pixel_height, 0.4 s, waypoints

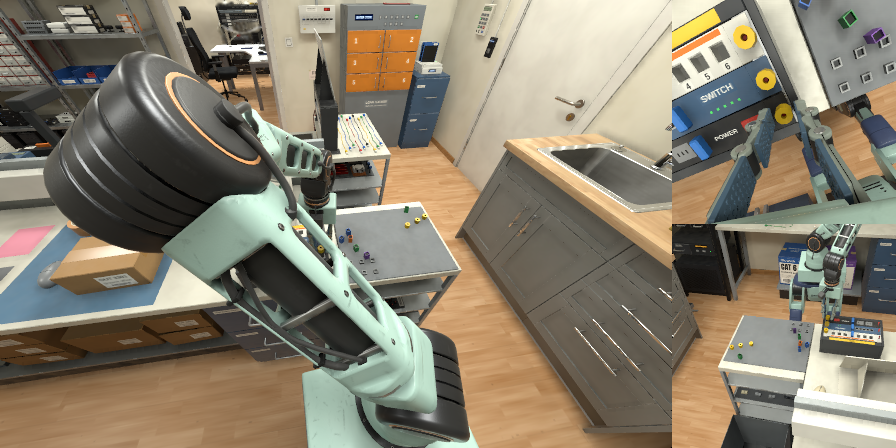R -47 541 425, 0 100 0, 100 0 -3, 28. Base. Camera 677, 0 72 69, 100 0 0

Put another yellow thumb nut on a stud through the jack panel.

R325238156499500500508 B500500500
